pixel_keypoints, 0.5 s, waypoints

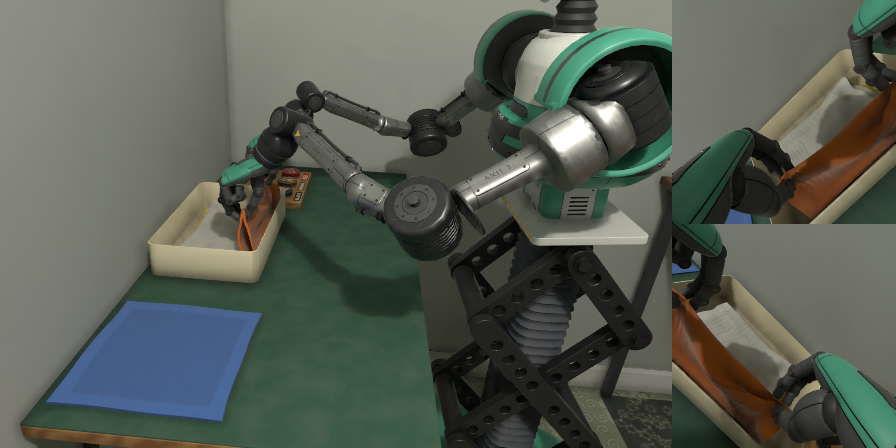R -167 -101 1191, -4 90 44, -99 1 -10, 5, tips 16 40 123, 24 60 124, 6 59 125, -10 43 56, -22 42 51. L -184 -22 1021, -4 90 43, 97 14 -20, 3, tips 17 -43 122, 24 -62 125, 6 -59 125, -11 -43 56, -22 -42 51. Base. Camera 557, 4 -90 -44

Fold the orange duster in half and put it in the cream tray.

R417369505423442506415442506t501513495i499493498m499494498r500499501l500500500 L395407508402491509394490508t500491497i499507498m500506497r501501500l501501501 B500501500
